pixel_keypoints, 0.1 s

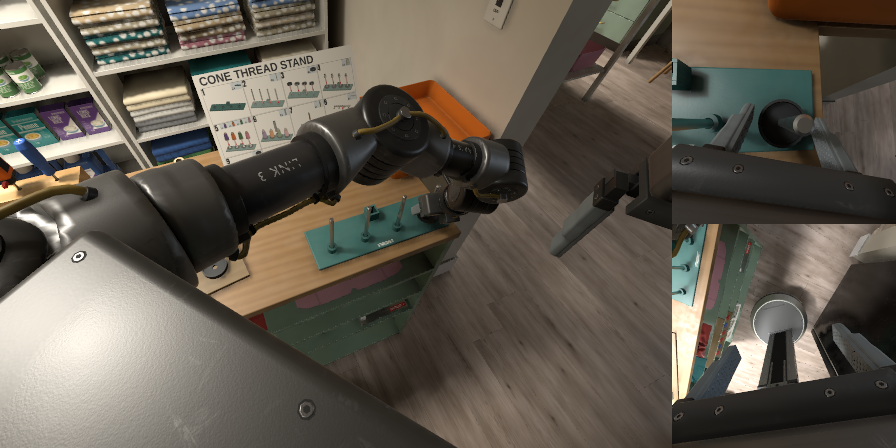R 272 42 285, 0 58 81, 87 40 -28, 110. L 237 -38 786, -9 9 99, 99 -13 10, 69. Base. Head 29 54. Camera 1524, 0 -58 -81

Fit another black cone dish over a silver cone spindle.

R901429499719523500870616500 L618444450 B500500500
